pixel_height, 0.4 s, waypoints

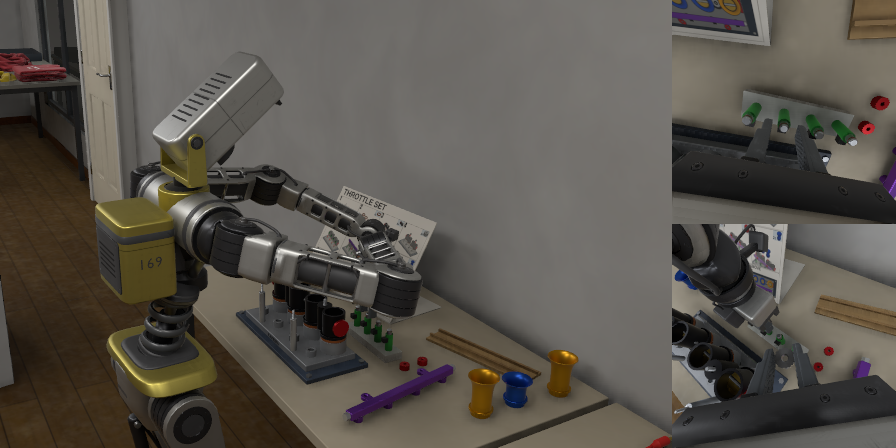R 127 741 1664, 14 77 62, 97 0 -22, 25. L 101 846 1781, 0 100 0, 49 0 -87, 33. Base. Camera 931, 1 33 95, 100 -2 0

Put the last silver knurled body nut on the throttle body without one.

R382291190500500500490 L367321052500500500500 B500500500
